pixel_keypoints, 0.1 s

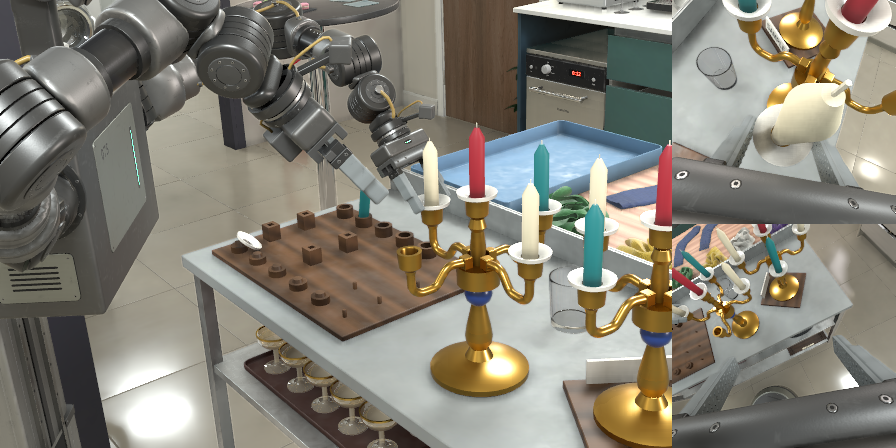R 23 -61 1085, 62 57 54, 36 41 -84, 110. L 167 -44 1640, 50 86 -8, -68 34 -65, 65. Camera 889, -7 -92 -39

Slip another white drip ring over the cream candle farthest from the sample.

R453323500 L560375500575475497610450503
